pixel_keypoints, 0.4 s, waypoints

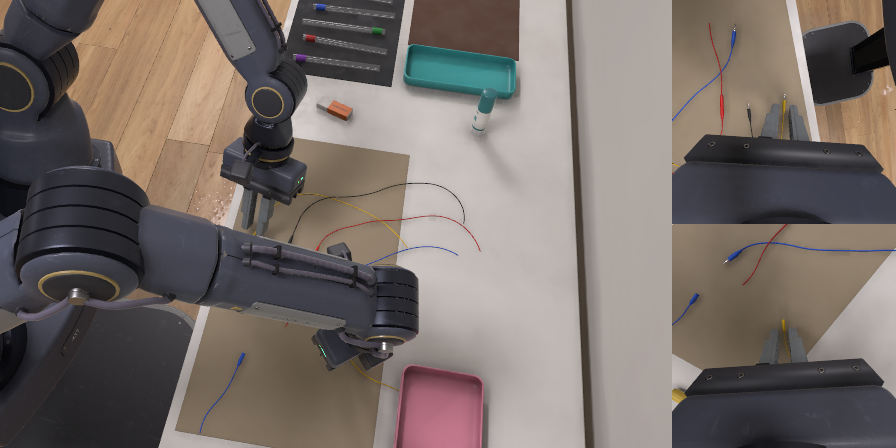R 16 164 917, -17 35 92, 86 -41 31, 14. L -121 -2 1016, -20 77 61, -90 -39 20, 14. Camera 885, 4 -54 -84

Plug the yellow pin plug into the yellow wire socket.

R526653518498689516518672516 L428412510407502510427516510
